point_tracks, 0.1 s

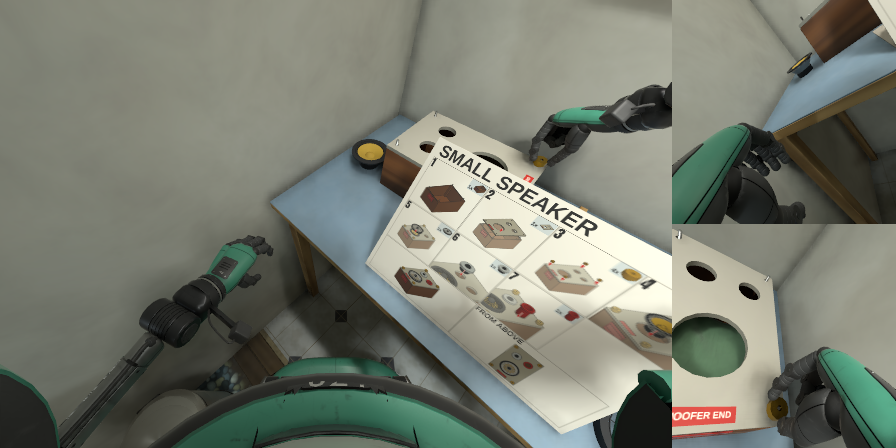R 450 -145 544, 2 57 82, -28 -79 55, 3, tips 2 32 124, 28 56 125, 6 44 72, -10 41 65, -21 40 59. L -172 95 582, 15 19 97, -34 93 -13, 46, tips 15 -17 124, 21 -77 125, 4 -77 125, -13 -77 121, -27 -79 109. Base. Head 0 50. Camera 528, -1 -56 -83
0: (586.8, 103.2, 0.445)
1: (545.8, 159.6, 0.538)
2: (538.1, 152.8, 0.550)
3: (0.002, 0.032, 0.124)
4: (0.028, 0.056, 0.125)
5: (0.006, 0.044, 0.072)
6: (-0.010, 0.041, 0.065)
7: (-0.021, 0.040, 0.059)
10: (232.4, 261.6, 0.465)
11: (255.4, 277.2, 0.578)
12: (266.2, 250.4, 0.586)
13: (0.015, -0.017, 0.124)
14: (0.021, -0.077, 0.125)
15: (0.004, -0.077, 0.125)
16: (-0.013, -0.077, 0.121)
17: (-0.027, -0.079, 0.109)
base: (0.000, 0.000, 0.000)
head: (-0.002, 0.872)

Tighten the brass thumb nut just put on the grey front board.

0: (586.5, 103.1, 0.445)
1: (545.1, 159.1, 0.539)
2: (538.3, 153.1, 0.550)
3: (0.013, 0.039, 0.123)
4: (0.022, 0.051, 0.122)
10: (232.6, 261.6, 0.466)
11: (255.5, 277.2, 0.578)
12: (266.3, 250.3, 0.586)
14: (0.021, -0.078, 0.126)
15: (0.004, -0.078, 0.125)
17: (-0.028, -0.079, 0.109)
